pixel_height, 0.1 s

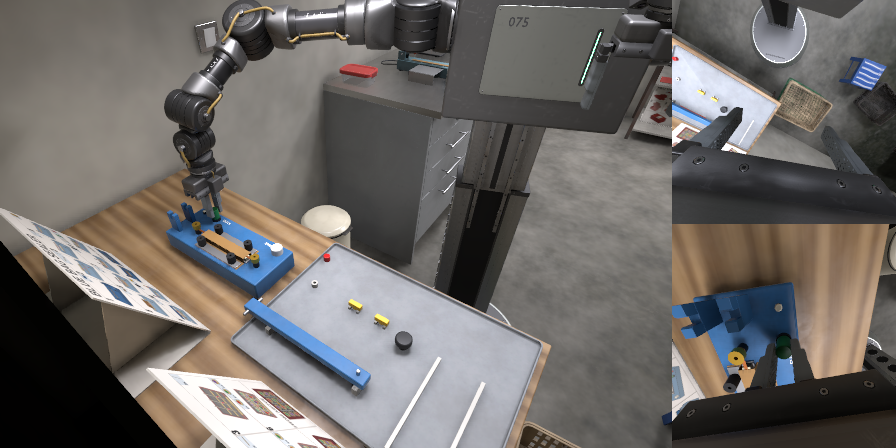R -347 626 829, 0 100 0, 51 0 86, 20. L 457 248 586, 0 100 0, 96 0 -30, 110. Camera 714, -2 64 77, 100 2 0

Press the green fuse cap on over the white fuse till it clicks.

R213209088500500500515 L629103466
